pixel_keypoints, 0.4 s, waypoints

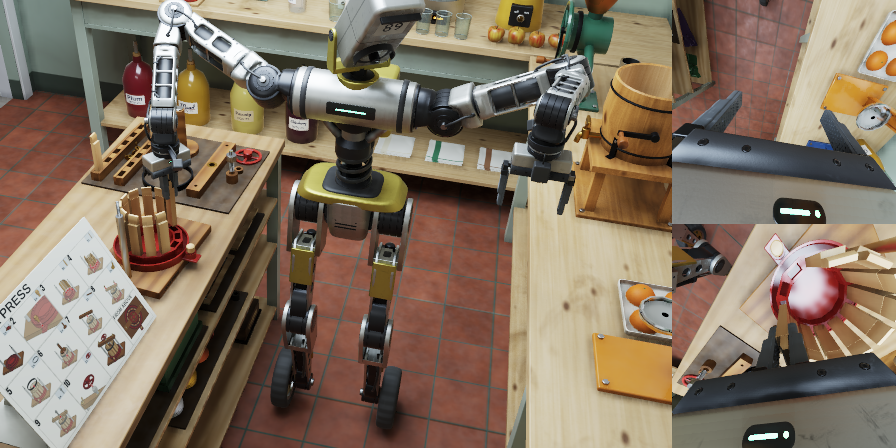R -426 -81 1907, -6 80 60, -74 37 -56, 13. L 395 -43 1507, -5 80 60, 98 17 -14, 110. Base. Camera 1273, 5 -80 -60

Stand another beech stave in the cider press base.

R331408509339464507333469511 B499500500
